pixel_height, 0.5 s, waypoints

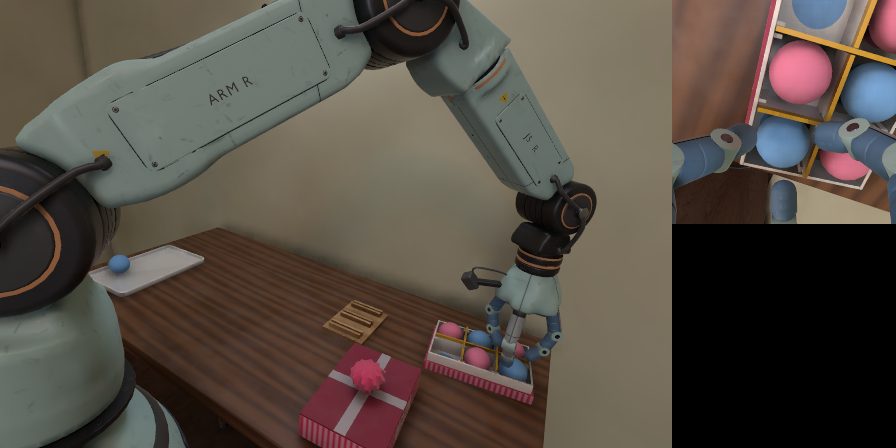R 318 367 489, 0 100 1, 63 -1 78, 42, tips 0 -28 147, 26 15 147, -25 14 147. Base. Camera 435, 2 33 94, 100 -7 0

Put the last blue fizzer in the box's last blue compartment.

R399313080500493501499t500500500i499500500m500500500 B500500500
